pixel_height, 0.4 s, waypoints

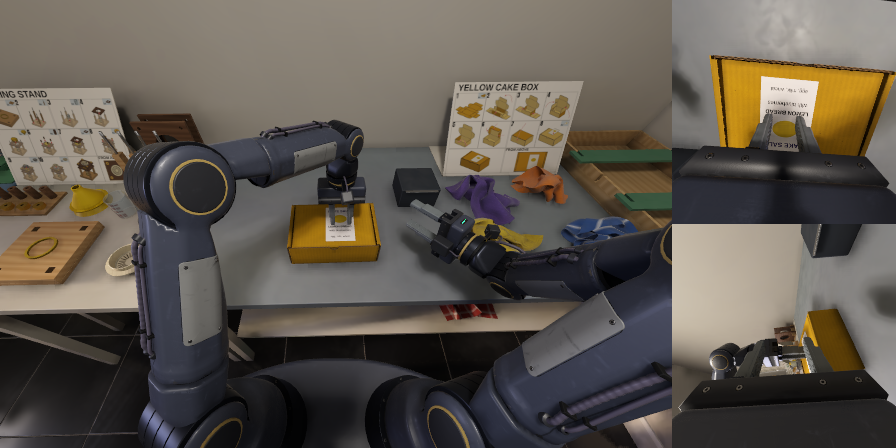R 185 440 394, -64 10 76, 6 99 -8, 55. L 13 503 436, 0 100 -8, -100 0 -3, 33. Base. Head 0 50. Camera 592, 0 77 64, 100 0 0

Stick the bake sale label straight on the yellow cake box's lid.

R413215151500500500500 L341223101500500500500 B500500500
